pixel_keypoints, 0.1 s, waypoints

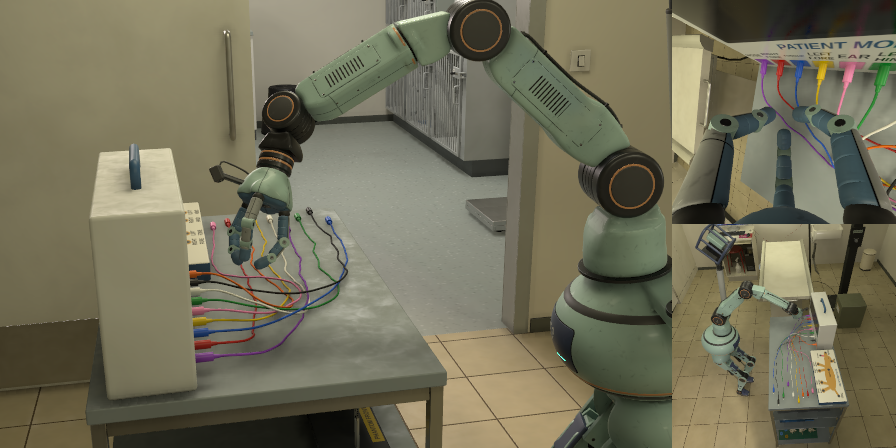R -142 53 1405, -25 93 -28, 13 32 94, 24, tips 0 -20 147, 17 10 147, -17 10 147. Base. Camera 621, -1 -95 -30

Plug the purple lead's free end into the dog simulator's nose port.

R432446501409540499415553502t500501500i501500500m500500500 B503490501
